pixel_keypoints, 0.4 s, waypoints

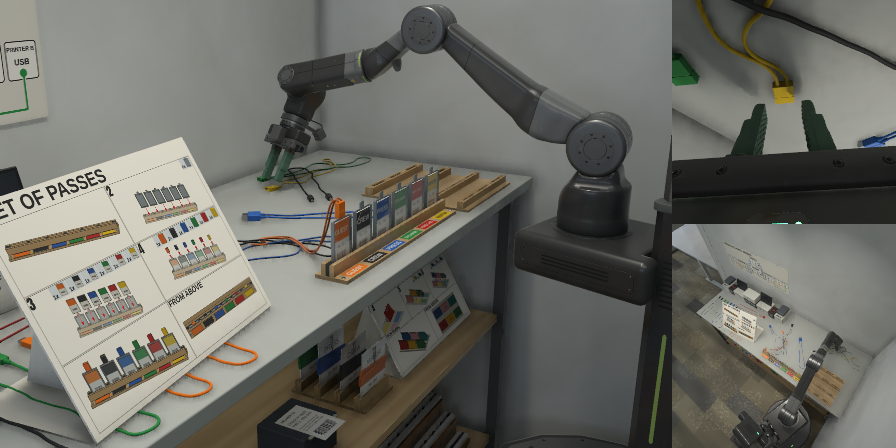R -154 -119 1929, -37 93 -6, 68 23 -70, 34. Base. Camera 1413, 0 -95 -31

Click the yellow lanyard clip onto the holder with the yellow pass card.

R455369503430434503443440503
